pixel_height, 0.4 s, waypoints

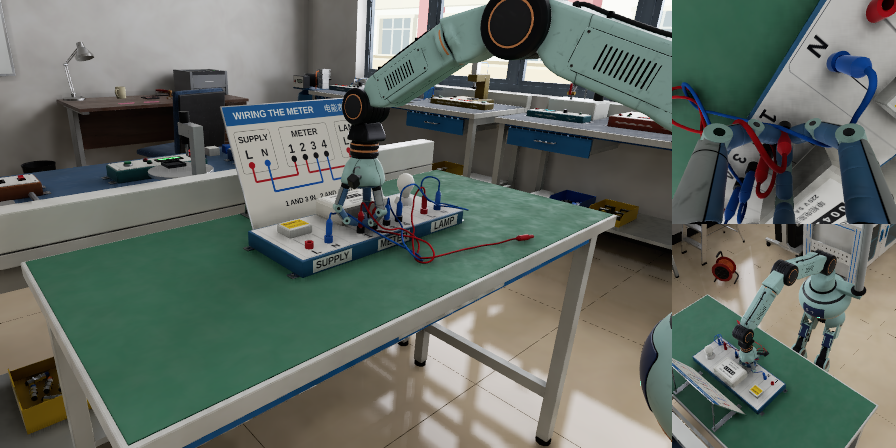R 62 371 989, 0 100 -6, -70 4 71, 8, tips 0 -12 132, 12 7 132, -9 6 131. Base. Camera 423, 1 35 94, 100 -2 0

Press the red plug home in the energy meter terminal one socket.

R361224052500501500494t500497498i500500497m497501499
